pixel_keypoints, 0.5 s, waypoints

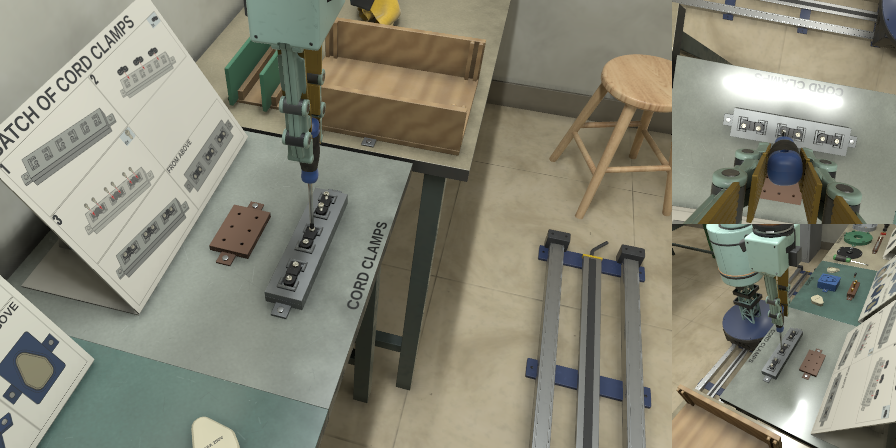R -41 -117 838, 0 70 71, -26 69 -68, 32. Camera 726, 0 -70 -71

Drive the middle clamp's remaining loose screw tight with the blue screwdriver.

R467252507475366492465375522
